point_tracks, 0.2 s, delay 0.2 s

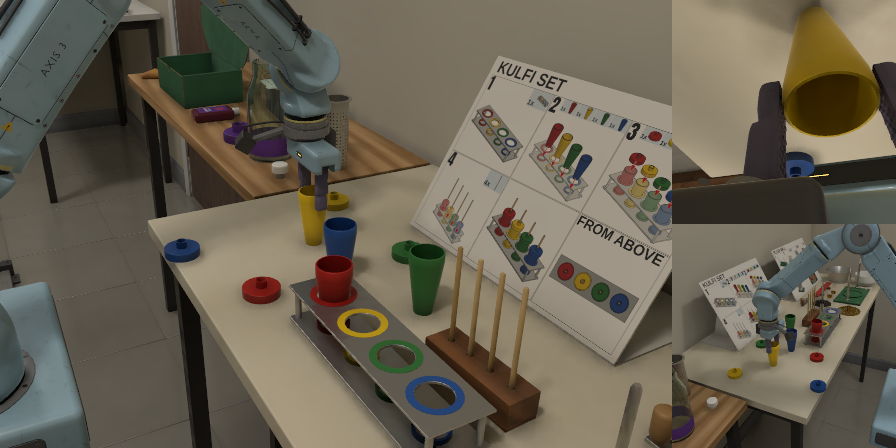R -45 -53 1055, 0 90 44, 44 39 -80, 45. Camera 496, 1 -90 -44
0: (304.6, 113.4, 1.002)
1: (297.3, 181.5, 1.081)
2: (314.7, 196.5, 1.029)

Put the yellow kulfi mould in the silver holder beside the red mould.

0: (304.3, 93.0, 0.987)
1: (297.5, 164.0, 1.064)
2: (314.0, 177.4, 1.015)
